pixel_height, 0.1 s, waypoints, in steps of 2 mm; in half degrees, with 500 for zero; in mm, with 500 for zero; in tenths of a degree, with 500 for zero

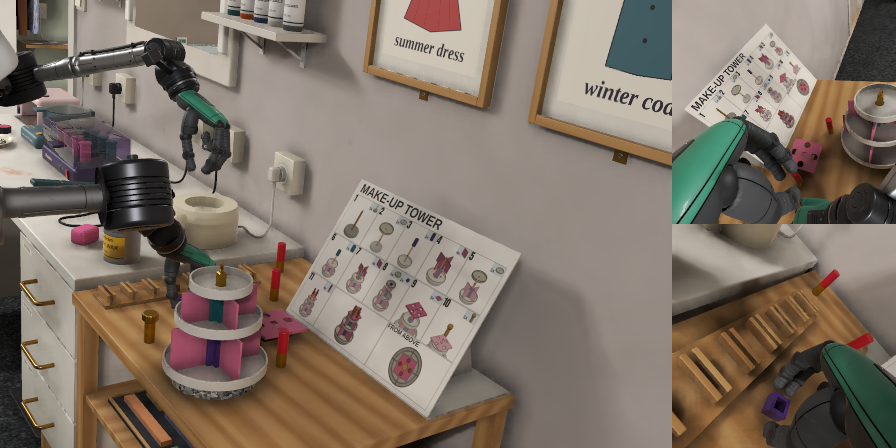R -219 676 1452, 0 100 0, 60 0 80, 33, tips 15 23 125, 24 71 125, 7 71 125, -10 40 66, -21 39 59. L -202 401 1431, -5 95 -29, -98 1 20, 13, tips 15 -33 124, 24 -61 125, 6 -61 125, -10 -41 66, -22 -39 60. Base. Camera 1432, 4 32 95, 99 -11 0

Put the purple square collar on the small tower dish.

R183297378500500500493t500506500i500495500m500495500r500500500l500500498 L198165516500500500501t500499500i500499500r500500499l500500500 B500500500
